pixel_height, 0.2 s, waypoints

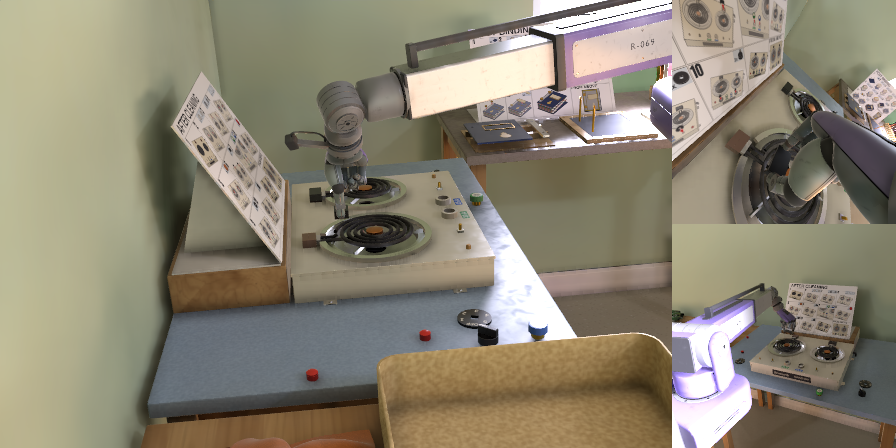R -32 528 1320, 1 100 -9, -3 9 100, 15, tips 15 22 121, 15 72 123, 7 32 70, -8 28 64, -17 31 56. Base. Camera 662, -3 39 92, 100 8 0

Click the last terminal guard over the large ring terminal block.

R307219108499499501485t504539482i508455481m500499501r500500499l501500501
